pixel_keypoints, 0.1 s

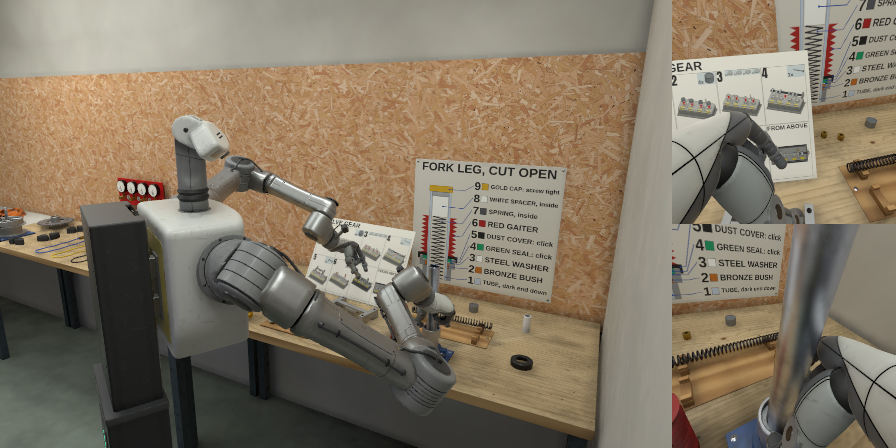R 281 291 1392, -9 77 64, 98 -5 20, 35, tips 14 15 125, 16 85 126, 7 47 80, -11 43 72. L 87 160 1615, 46 89 3, -39 23 -89, 31, tips 13 -18 134, 17 -83 135, 6 -47 80, -11 -44 71. Base. Camera 741, 0 -97 -26

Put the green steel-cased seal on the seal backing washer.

R604606496584649495605646497t500500501i500500500m500500500r500500500 L508522500t500500500m500500500r500500499 B500500500
